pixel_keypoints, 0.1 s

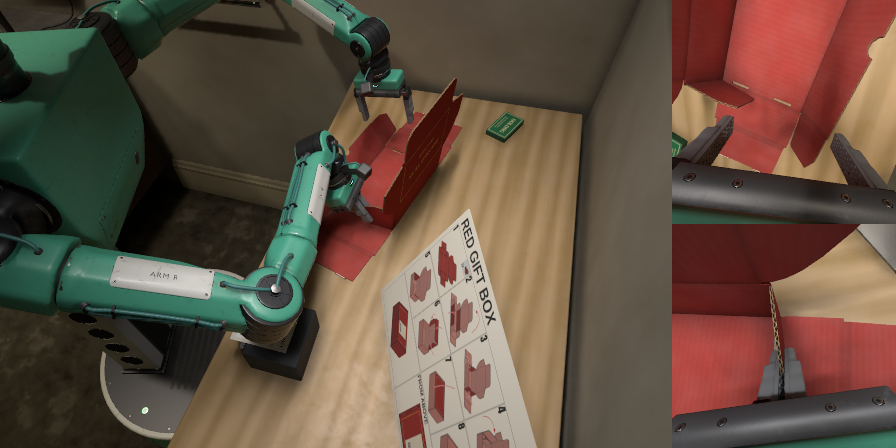R 74 -19 1095, 54 64 55, -36 77 -53, 3. L 129 -268 1178, 27 64 71, -87 -16 47, 110. Base. Camera 905, -8 -60 -80

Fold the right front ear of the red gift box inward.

R503433501533480502529494499 L540276500527336500575340500 B500500500
